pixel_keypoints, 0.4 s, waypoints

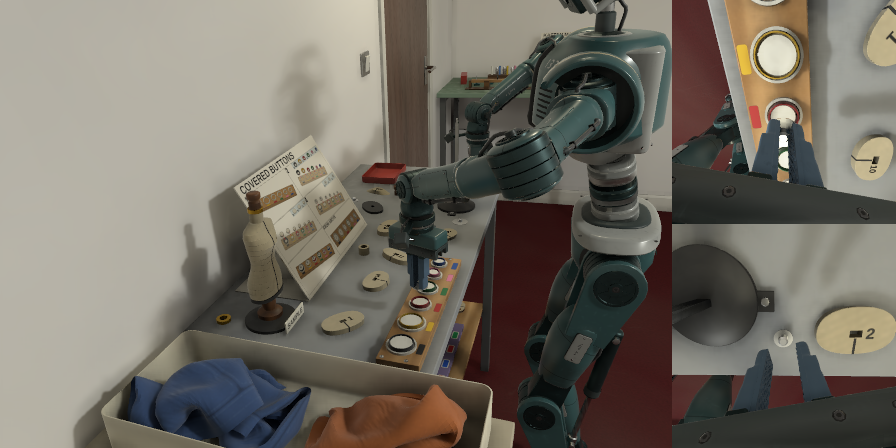R 431 -136 1721, 7 91 41, 14 -41 90, 26. L 170 118 1147, 8 91 40, -75 -21 62, 11. Base. Camera 661, -8 -91 -40

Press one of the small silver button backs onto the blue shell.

R639393507639453507637444507 L580524512577600508584604514
